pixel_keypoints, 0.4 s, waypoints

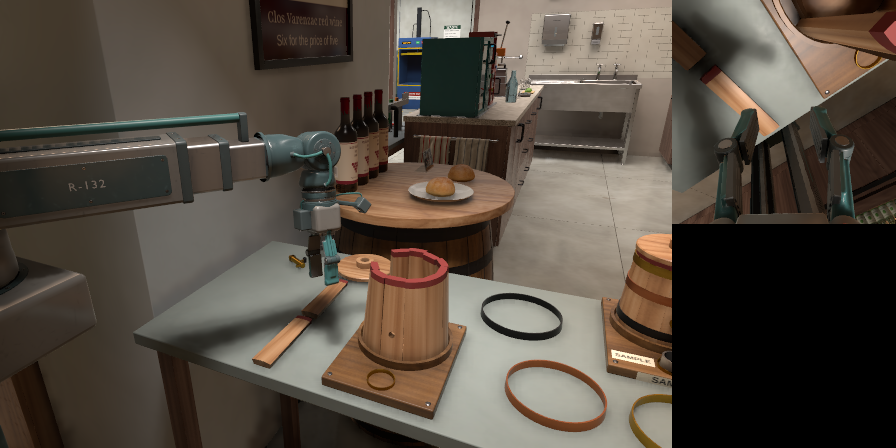R -24 93 867, 5 98 20, 51 15 -85, 48. Base. Camera 557, -2 -93 -36

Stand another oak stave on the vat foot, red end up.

R477522630456603586481612621 B500500500
